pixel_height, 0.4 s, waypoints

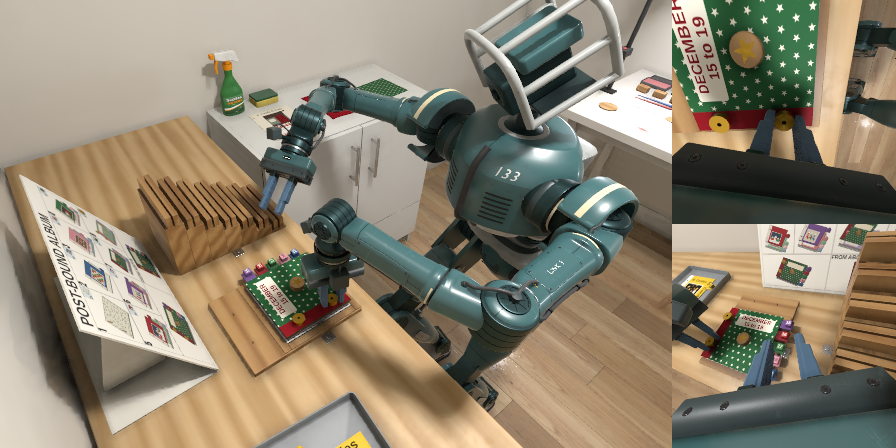R -124 603 721, -34 58 -74, -91 0 42, 28. L 8 696 549, 0 100 0, 93 0 36, 24. Base. Camera 749, 2 67 74, 100 -2 0

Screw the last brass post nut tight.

R271205146 L331296053500610500495 B500500500
